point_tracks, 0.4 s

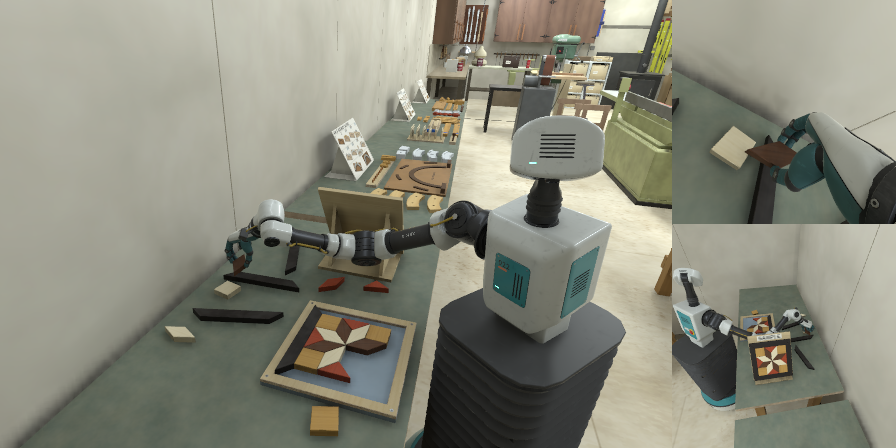R -305 119 1274, -9 88 47, -88 -29 37, 36, tips 15 23 124, 24 73 125, 6 73 125, -10 43 56, -22 42 51. Base. Camera 745, 1 -90 -43
0: (238.6, 227.4, 1.217)
1: (246.3, 263.1, 1.263)
2: (232.4, 257.3, 1.284)
3: (0.015, 0.023, 0.124)
4: (0.024, 0.073, 0.125)
5: (0.006, 0.073, 0.125)
6: (-0.010, 0.043, 0.056)
7: (-0.022, 0.042, 0.051)
base: (0.000, 0.000, 0.000)

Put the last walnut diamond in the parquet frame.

0: (243.1, 240.8, 1.161)
1: (247.9, 276.5, 1.211)
2: (236.9, 271.9, 1.224)
3: (0.016, 0.037, 0.121)
4: (0.023, 0.066, 0.124)
5: (0.006, 0.066, 0.123)
6: (-0.010, 0.044, 0.055)
7: (-0.021, 0.042, 0.051)
